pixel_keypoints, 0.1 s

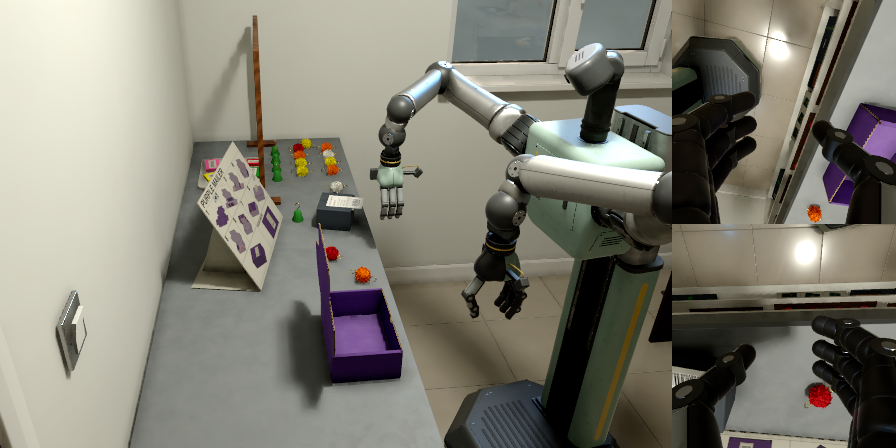R 154 -46 1833, -2 87 49, 17 48 -86, 50, tips 0 -35 145, 23 32 146, 0 33 147, -23 33 147. L 325 178 1294, -1 87 48, -96 13 -24, 49, tips 0 34 145, 23 -33 146, 0 -32 146, -23 -32 146. Base. Camera 981, 1 -87 -49

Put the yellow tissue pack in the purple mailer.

R552421501547467502553485498t500500500i500500500m500500500r500500500 L659551501636628500667619501t500500500i500500500m500501500r500500500 B492442522
